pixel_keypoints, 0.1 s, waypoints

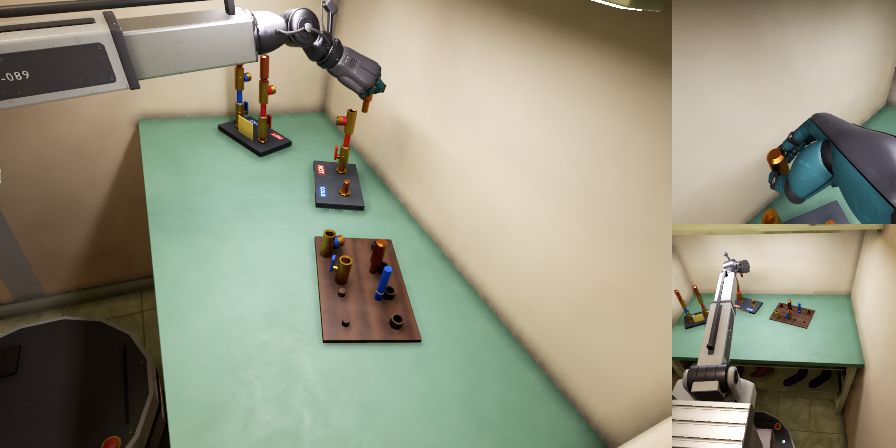R 80 -333 895, 25 9 96, 87 41 -27, 19, tips 15 29 122, 24 63 123, 6 64 122, -8 28 64, -17 31 56. Base. Camera 605, 15 -76 -64

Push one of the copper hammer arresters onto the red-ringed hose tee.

R523251511526286508536291513t503517495i499492498m499495497r500500499l501500501 B500500500
